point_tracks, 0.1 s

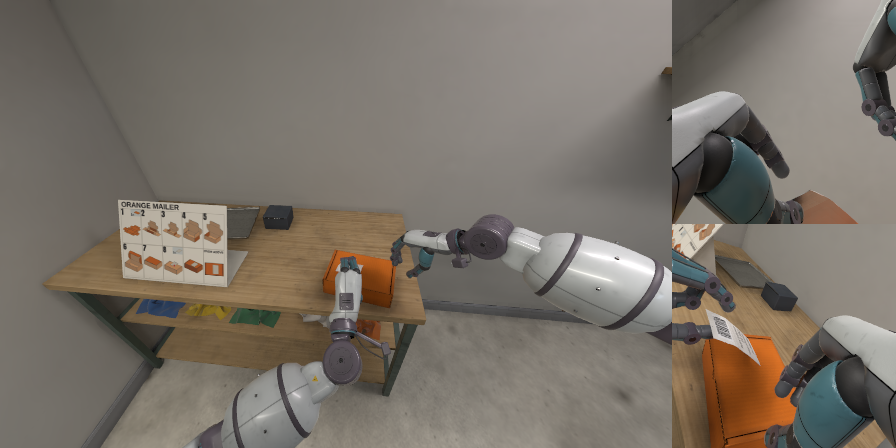R 208 129 692, -22 75 63, -61 -61 51, 32, tips 21 31 153, 30 84 154, 6 84 154. L 43 134 678, 5 -27 96, 5 96 27, 16, tips 22 -31 153, 23 -81 154, 8 -54 93. Base. Head 5 37. Camera 1534, 0 -80 -60
0: (420.9, 237.4, 0.617)
1: (409.6, 271.3, 0.679)
2: (396.6, 259.4, 0.706)
3: (0.021, 0.031, 0.153)
4: (0.030, 0.084, 0.154)
5: (0.006, 0.084, 0.154)
10: (350.0, 289.9, 0.563)
11: (349.7, 273.2, 0.683)
12: (349.3, 262.2, 0.673)
13: (0.022, -0.031, 0.153)
14: (0.023, -0.081, 0.154)
15: (0.008, -0.054, 0.093)
base: (0.000, 0.000, 0.000)
head: (0.086, 0.644)

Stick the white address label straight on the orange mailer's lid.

0: (404.8, 231.5, 0.667)
1: (399.0, 263.9, 0.729)
2: (385.6, 254.5, 0.753)
4: (0.030, 0.085, 0.155)
5: (0.006, 0.085, 0.154)
10: (357.4, 279.2, 0.592)
11: (357.2, 264.9, 0.712)
12: (357.0, 254.4, 0.703)
